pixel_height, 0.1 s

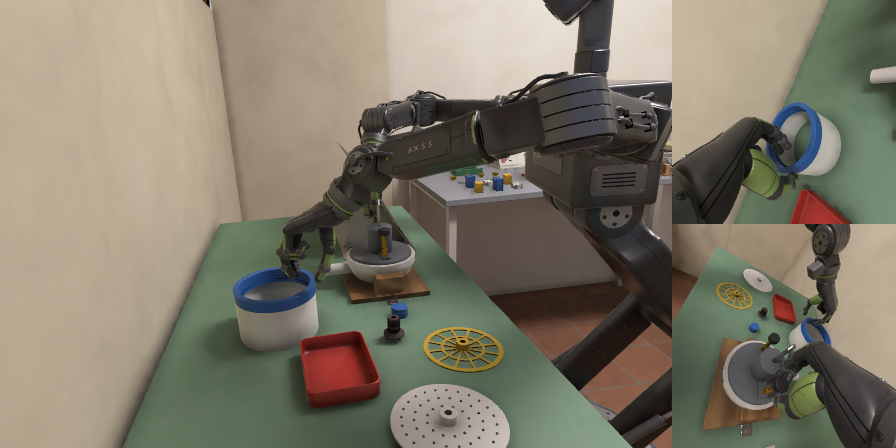R 69 302 1010, 0 100 -1, -35 -1 -93, 17, tips 15 30 124, 23 62 125, 6 61 125, -10 43 56, -22 42 51. L -76 329 744, -16 97 -19, 89 7 -44, 34, tips 15 -22 124, 24 -71 125, 7 -72 125, -10 -40 66, -21 -39 60. Base. Camera 457, -2 31 95, 100 7 0

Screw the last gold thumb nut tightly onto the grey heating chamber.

R374206164500506500485t502520494i498488496m500491496r500500500l501499501 L305272127500500500499t501500500i500499500m500499500r500500500l500500500 B500500500
